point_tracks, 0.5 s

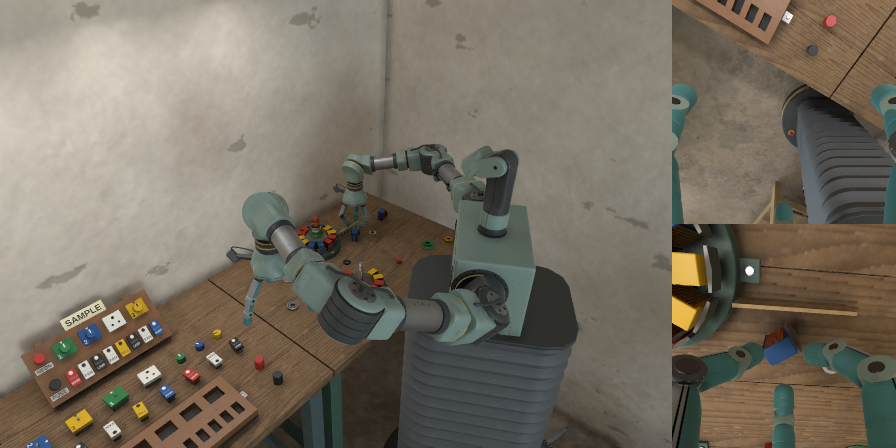R 73 -9 1975, 2 84 55, 93 -21 29, 37, tips 0 -27 147, 23 13 146, -23 13 147. L -135 173 1159, 2 83 55, -29 -52 80, 142, tips 0 82 147, 71 -41 147, -71 -41 147. Base. Camera 1159, -2 -84 -55
0: (353.9, 193.7, 1.909)
1: (347.0, 222.3, 1.967)
2: (360.8, 219.2, 1.983)
3: (0.000, -0.027, 0.147)
4: (0.023, 0.013, 0.146)
5: (-0.023, 0.013, 0.147)
10: (270.3, 257.2, 1.093)
11: (268.4, 277.7, 1.224)
12: (282.9, 324.0, 1.094)
13: (0.000, 0.082, 0.147)
14: (0.071, -0.041, 0.147)
15: (-0.071, -0.041, 0.147)
base: (0.000, 0.000, 0.000)

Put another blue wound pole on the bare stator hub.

0: (354.1, 201.1, 1.926)
1: (349.7, 228.8, 1.986)
2: (358.6, 226.7, 1.997)
3: (0.000, -0.021, 0.145)
4: (0.015, 0.009, 0.144)
5: (-0.015, 0.009, 0.144)
10: (270.3, 257.2, 1.093)
11: (268.4, 277.7, 1.224)
12: (283.0, 324.0, 1.094)
